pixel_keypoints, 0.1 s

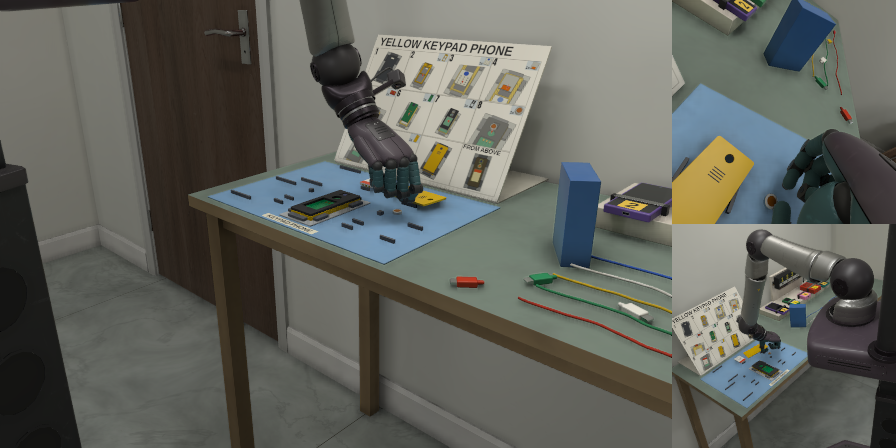R 95 -34 1012, 8 91 41, 59 29 -75, 5, tips 18 32 105, 18 60 106, 6 43 73, -10 40 65, -21 39 59. Base. Camera 366, -2 -93 -37

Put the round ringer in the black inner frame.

R556357500553464502566471498t500498501i499503501m500500501r500500501l500500501 B500500500
